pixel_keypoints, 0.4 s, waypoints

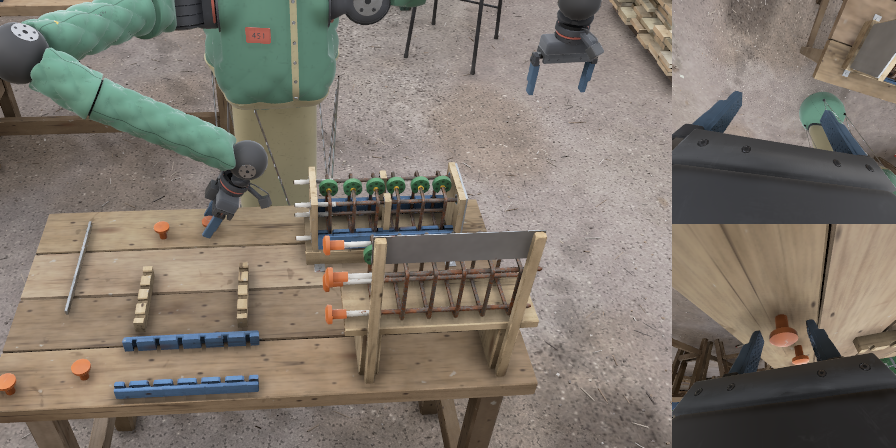R -300 -3 1660, -51 66 55, 8 67 -74, 60. L 491 -305 1562, -2 74 68, -99 7 -10, 110. Base. Camera 1154, 2 -74 -68

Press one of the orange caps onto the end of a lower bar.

R395445500373491488373502512 L731221500 B500500500
